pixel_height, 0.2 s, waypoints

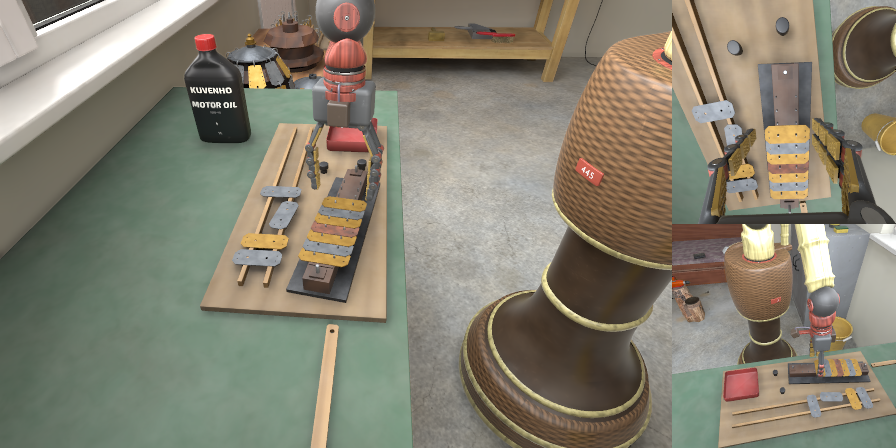R 4 420 604, -2 100 -6, 97 1 -24, 89. Camera 504, -1 65 76, 100 2 0

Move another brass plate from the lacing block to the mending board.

R345187076500500499500
